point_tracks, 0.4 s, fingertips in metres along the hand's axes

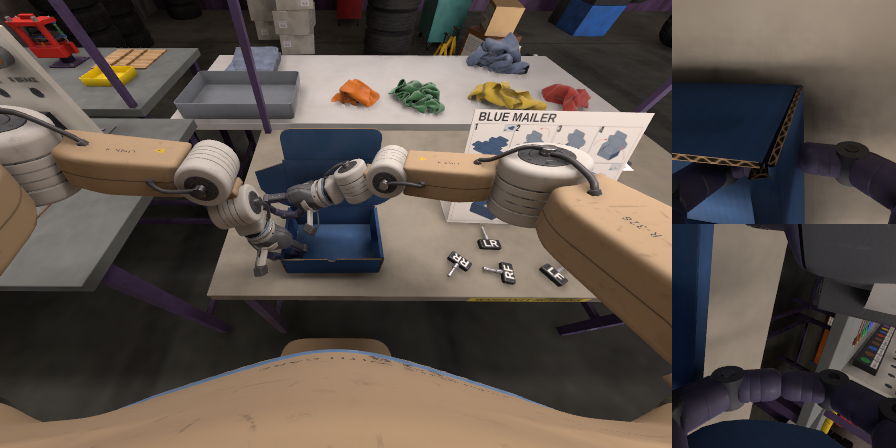R -161 -29 552, -84 23 49, -54 -32 -78, 0, tips 0 -8 127, 0 4 127. L -119 86 577, 21 49 85, -98 12 17, 10, tips 0 15 129, 0 -12 129. Base. Head 0 55. Camera 551, 0 -57 -82
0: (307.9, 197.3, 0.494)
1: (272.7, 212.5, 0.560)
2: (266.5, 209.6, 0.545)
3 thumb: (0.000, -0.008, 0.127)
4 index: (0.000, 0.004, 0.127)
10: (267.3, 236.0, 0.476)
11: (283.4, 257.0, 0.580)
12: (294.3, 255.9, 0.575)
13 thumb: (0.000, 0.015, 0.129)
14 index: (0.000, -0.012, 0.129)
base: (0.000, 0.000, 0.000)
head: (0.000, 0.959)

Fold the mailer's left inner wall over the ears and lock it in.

0: (307.9, 197.4, 0.494)
1: (272.7, 212.6, 0.560)
2: (266.5, 209.6, 0.545)
3 thumb: (0.000, -0.005, 0.126)
4 index: (0.000, -0.001, 0.124)
10: (267.2, 236.0, 0.475)
11: (285.2, 256.8, 0.579)
12: (292.5, 256.0, 0.576)
13 thumb: (0.000, -0.003, 0.118)
14 index: (0.000, 0.012, 0.114)
